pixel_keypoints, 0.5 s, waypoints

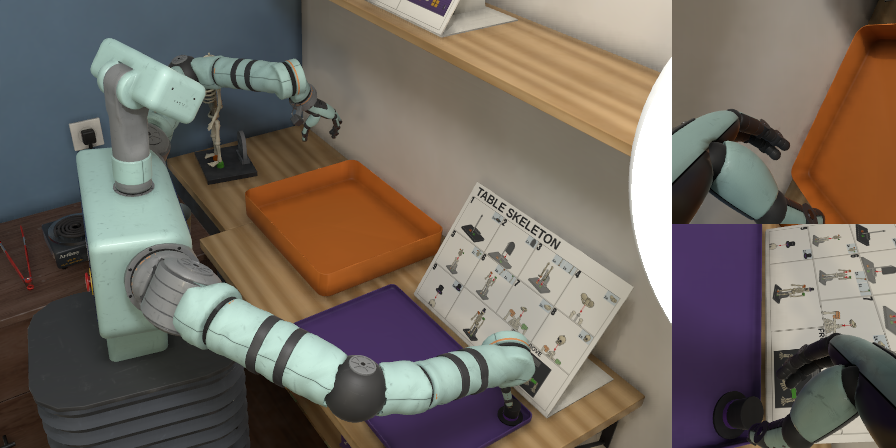R 320 307 1287, 24 82 53, 15 -57 81, 47, tips 13 10 105, 17 69 105, 4 69 105. L -40 -213 1664, -16 63 76, -92 19 -35, 60, tips 12 -3 105, 18 -76 106, 4 -76 106. Base. Camera 1059, 2 -82 -57

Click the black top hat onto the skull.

R665703522674793519672749522t500500500i500500500 L490310500466370499500363501t500500500i500500500m500500500 B500500500
